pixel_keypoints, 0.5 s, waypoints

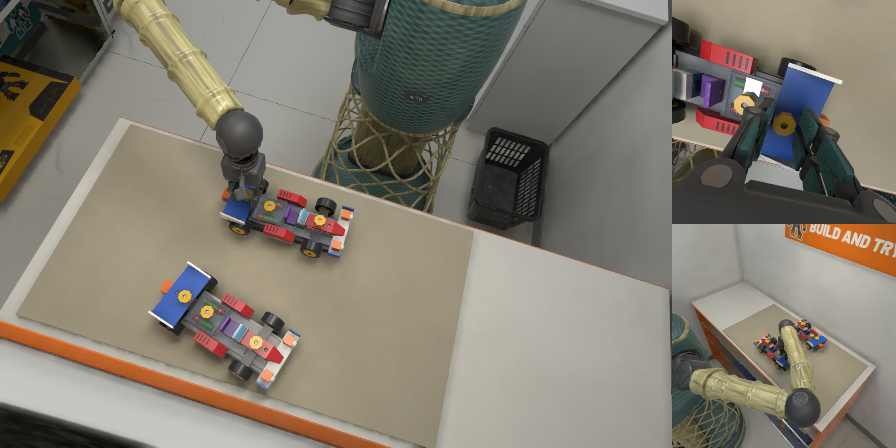R -207 -73 1076, -11 42 90, -96 -28 1, 34. Base. Camera 1083, 11 -40 -91

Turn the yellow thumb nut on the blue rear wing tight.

R408411500415451502407453497 B500500500
